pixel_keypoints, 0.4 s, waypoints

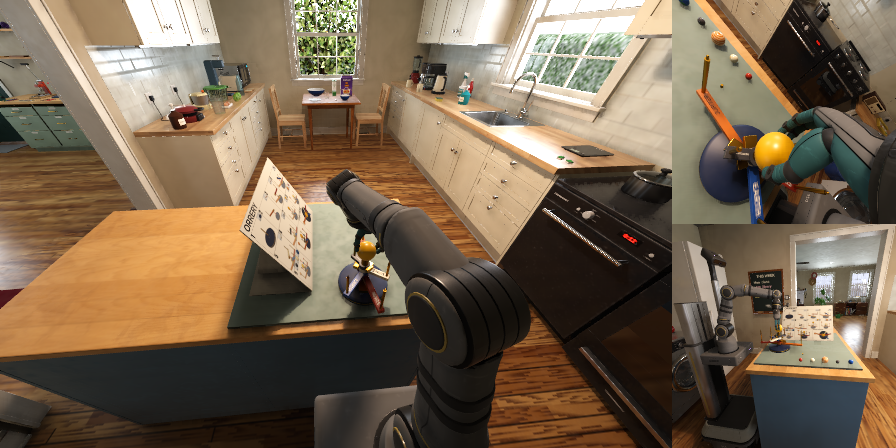R 87 68 621, -17 78 61, 97 4 22, 46, tips 11 10 105, 20 69 105, 5 69 105. Base. Head -5 39. Camera 1478, 0 -77 -63

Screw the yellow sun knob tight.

R541491470523528524536545466t505524495i499490499m500489498 B501500500 E500500
